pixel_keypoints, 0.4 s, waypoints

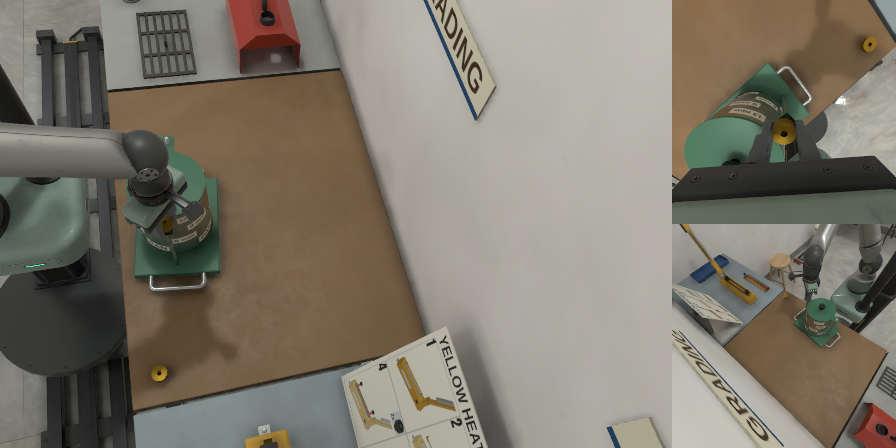R -318 -1 1016, -13 45 88, -46 76 -46, 28. Base. Camera 1149, 13 -45 -88

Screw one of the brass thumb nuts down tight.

R318449500334497491323499508 B500500500
